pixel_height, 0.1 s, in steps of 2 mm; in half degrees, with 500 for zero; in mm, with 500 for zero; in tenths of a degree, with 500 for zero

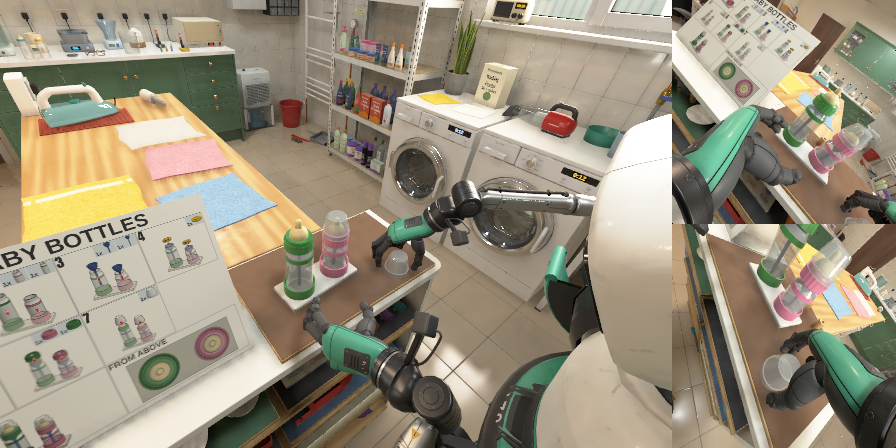R 178 527 540, -1 100 0, -99 -1 17, 69, tips 15 5 124, 24 89 125, 6 89 125, -10 41 66, -22 39 60. L 36 460 353, -5 34 94, 100 0 5, 70, tips 15 -5 125, 24 -90 126, 6 -90 126, -10 -41 66, -22 -39 60. Base. Camera 1420, 4 61 79, 100 -6 0

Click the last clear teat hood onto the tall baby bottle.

R395263444500500500501t500500500i500500500m500501500l500500500 L340306480500500500499t500501500i500500500m500500500r500500500l500500500 B500500500
